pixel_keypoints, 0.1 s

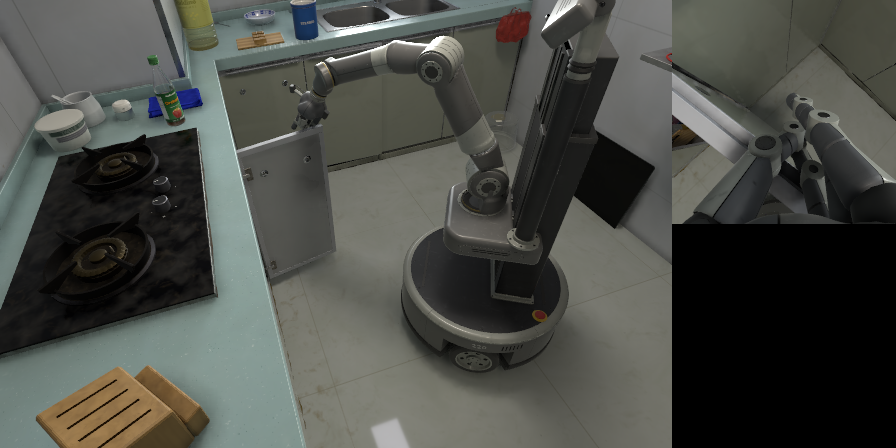R -136 -358 1535, -40 47 79, 48 -62 62, 0, tips 0 29 167, 30 12 189, 0 42 190, -30 12 189. Base. Camera 1480, -8 -73 -68

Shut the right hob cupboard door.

R482334474468370474471366475t500510491i500501500m500484499r500499500 B500500500
